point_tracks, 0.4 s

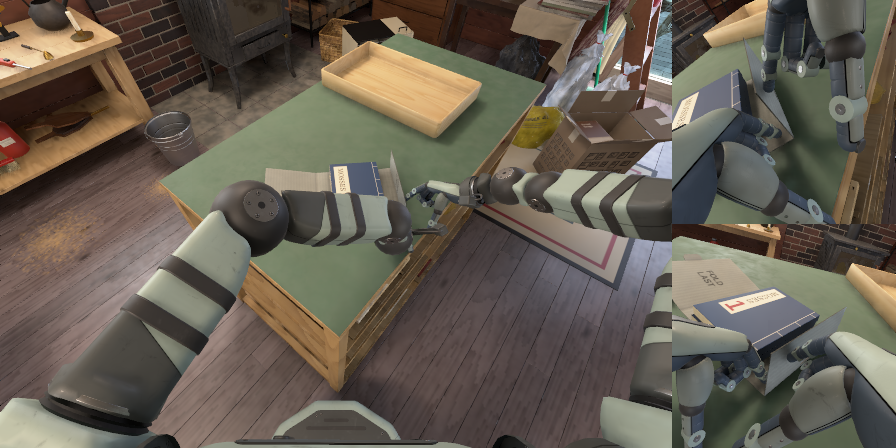R 191 -26 721, -50 67 55, -40 -74 53, 61, tips 13 -11 103, 12 89 103, 5 37 63, -8 34 56. L 162 18 749, 39 45 80, 21 80 -56, 61, tips 13 10 103, 13 -89 104, 5 -37 63, -9 -33 55. Base. Head 0 54. Camera 1459, 0 -58 -81
0: (453.7, 172.7, 0.655)
1: (426.7, 224.6, 0.699)
2: (407.8, 199.4, 0.742)
3: (0.013, -0.011, 0.103)
4: (0.012, 0.089, 0.103)
5: (0.005, 0.037, 0.063)
6: (-0.008, 0.034, 0.056)
10: (389.6, 205.8, 0.653)
11: (407.8, 244.6, 0.727)
12: (396.7, 217.4, 0.772)
13: (0.013, 0.010, 0.103)
14: (0.013, -0.089, 0.104)
15: (0.005, -0.037, 0.063)
16: (-0.009, -0.033, 0.055)
base: (0.000, 0.000, 0.000)
head: (0.002, 0.944)

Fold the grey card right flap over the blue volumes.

0: (448.1, 171.6, 0.653)
1: (421.4, 223.8, 0.698)
2: (402.7, 198.5, 0.741)
3: (0.013, -0.010, 0.103)
4: (0.013, 0.089, 0.104)
10: (387.5, 206.8, 0.636)
11: (406.4, 246.7, 0.709)
12: (395.2, 218.9, 0.754)
13: (0.013, 0.010, 0.104)
16: (-0.009, -0.033, 0.056)
